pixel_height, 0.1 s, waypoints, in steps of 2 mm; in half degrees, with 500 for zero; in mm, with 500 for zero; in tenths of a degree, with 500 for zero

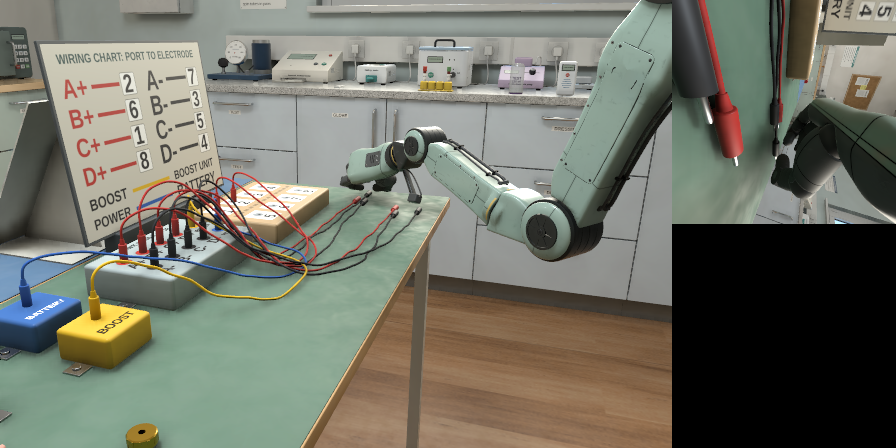R 81 345 1365, 10 56 82, -99 -4 15, 8, tips 22 37 129, 24 76 131, 8 52 89, -13 48 80. Base. Camera 1084, 0 30 95, 100 -1 0

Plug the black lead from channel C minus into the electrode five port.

R367193362500500500501t500500500i500501500m500501499r500500500 B500500500
